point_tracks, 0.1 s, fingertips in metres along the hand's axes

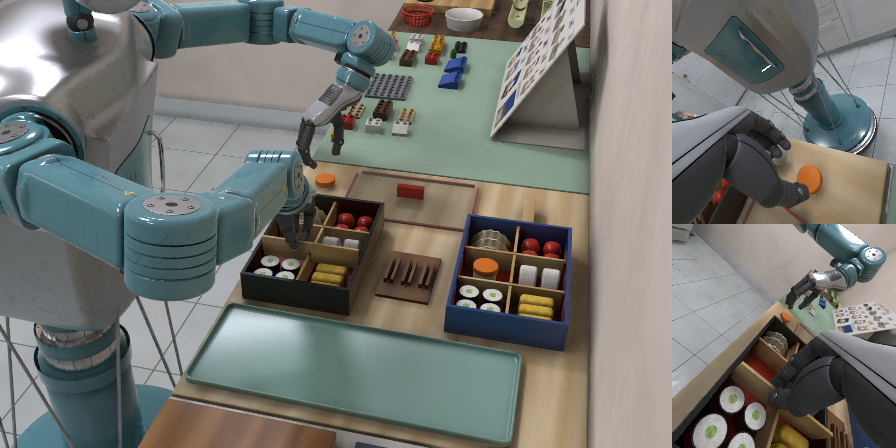R -63 23 1266, 2 78 62, 29 -60 75, 0, tips 15 38 124, 21 52 126, 4 54 125. L -25 -131 1503, 0 83 55, 76 -36 54, 48, tips 15 -15 125, 21 -79 126, 4 -78 125. Base. Camera 1590, -1 -83 -55
0: (291.1, 175.0, 1.192)
1: (293.2, 241.3, 1.259)
2: (297.3, 233.5, 1.274)
3 thumb: (0.015, 0.038, 0.124)
4 index: (0.021, 0.052, 0.126)
5 middle: (0.004, 0.054, 0.125)
10: (320.9, 94.0, 1.436)
11: (335.4, 147.4, 1.521)
12: (307.5, 158.7, 1.484)
13 thumb: (0.015, -0.015, 0.125)
14 index: (0.021, -0.079, 0.126)
15 middle: (0.004, -0.078, 0.125)
base: (0.000, 0.000, 0.000)

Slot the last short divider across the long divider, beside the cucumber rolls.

0: (291.3, 179.7, 1.197)
1: (293.4, 245.4, 1.263)
2: (297.5, 237.7, 1.278)
3 thumb: (0.016, 0.046, 0.121)
4 index: (0.020, 0.046, 0.123)
5 middle: (0.004, 0.051, 0.124)
10: (320.9, 93.8, 1.436)
11: (335.5, 147.1, 1.521)
12: (307.5, 158.5, 1.484)
